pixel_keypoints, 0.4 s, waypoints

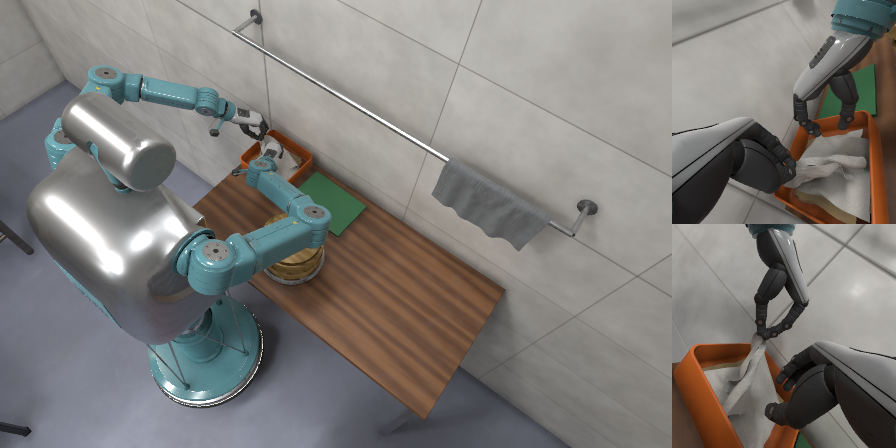R -208 -214 1583, 4 18 98, 28 -95 17, 29, tips 15 24 124, 22 69 126, 4 69 126. L -266 -299 1592, 15 46 87, -97 23 5, 0, tips 16 -44 122, 21 -52 124, 4 -54 125. Base. Camera 1372, 6 -50 -87

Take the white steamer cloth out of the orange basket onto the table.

R432387500436413501441397499t500500500i500500500m500500500 L416315496426351496431348496t502489495i499508497m501505498 B500500500
